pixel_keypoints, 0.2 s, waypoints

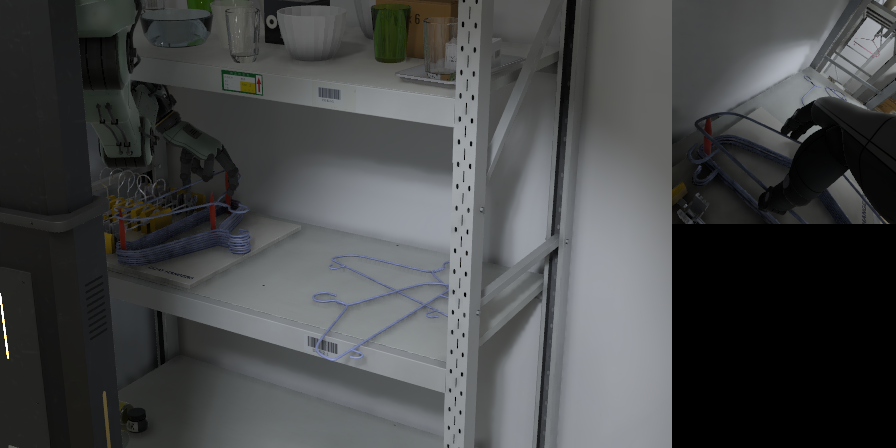R -300 -94 2503, 7 88 48, 95 10 -31, 95, tips 19 1 149, 31 114 150, 9 117 150, -14 52 67. Base. Camera 901, -1 -94 -35

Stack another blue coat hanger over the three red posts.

R365386505353453503392456505t501524500i499488502m499487501r500500500 B500500500
